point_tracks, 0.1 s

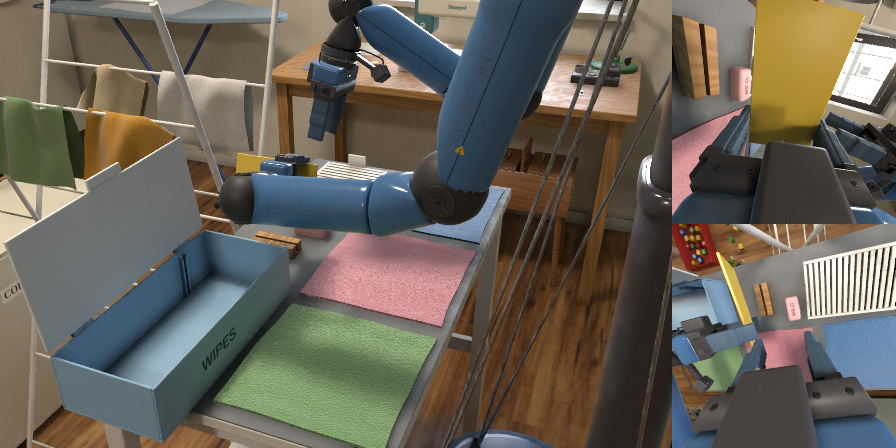R -22 -172 1262, -21 89 41, 38 -31 87, 56. L -68 -69 1243, 31 -14 94, 10 -98 -18, 84. Base. Camera 679, -1 -88 -48
0: (336.7, 63.8, 1.213)
1: (314.2, 132.6, 1.229)
2: (330.8, 124.5, 1.295)
10: (270.4, 190.9, 1.130)
11: (299.5, 155.6, 1.233)
12: (294.1, 213.0, 1.252)
base: (0.000, 0.000, 0.000)

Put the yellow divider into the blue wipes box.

0: (322.5, 60.2, 1.193)
1: (297.9, 129.5, 1.207)
2: (315.5, 122.3, 1.274)
10: (267.5, 195.9, 1.132)
11: (298.5, 156.5, 1.227)
12: (295.1, 207.7, 1.254)
